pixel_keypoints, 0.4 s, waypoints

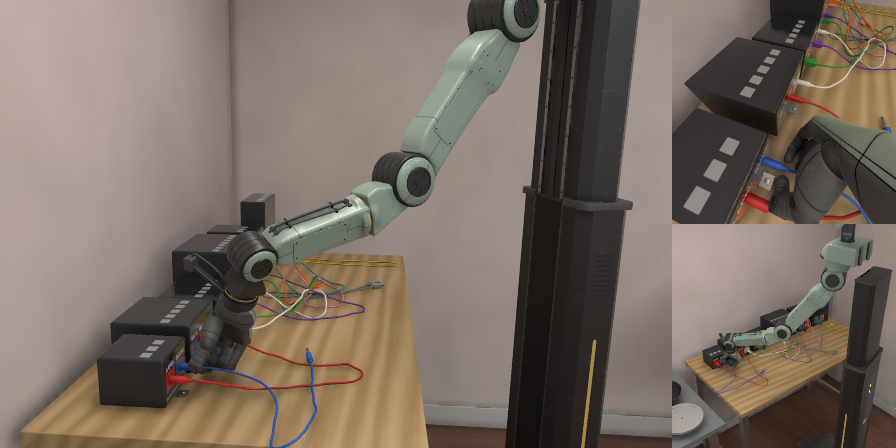R -257 280 1065, -45 87 -21, 7 26 96, 12, tips 22 35 129, 23 79 131, 8 52 88, -14 48 80. Base. Camera 525, 1 -98 -20

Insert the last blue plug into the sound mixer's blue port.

R400617503369705502373705503i500500500m500500501r500500500 B500500500
